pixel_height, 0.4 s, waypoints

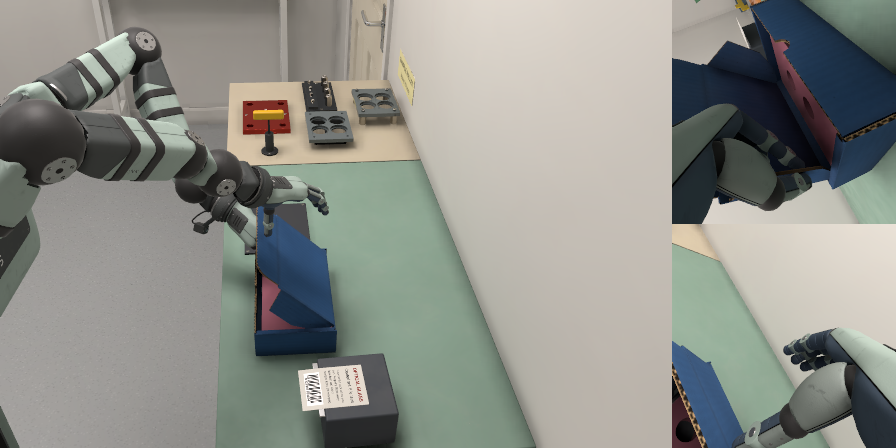R -52 672 881, 17 97 17, 83 -23 50, 81, tips 13 -10 103, 18 89 104, 3 89 105, -10 90 102. L -77 789 949, 82 52 24, -32 6 95, 2, tips 11 -22 104, 15 -35 102, 6 -38 53, -8 -36 47. Base. Camera 878, 2 61 79, 100 -3 0

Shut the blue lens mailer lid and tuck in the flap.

R288221197500501500500t500500500i500500500m500500500r500500500 L282243089500500500508t501505500i498488500m500500502r500500501 B500500500
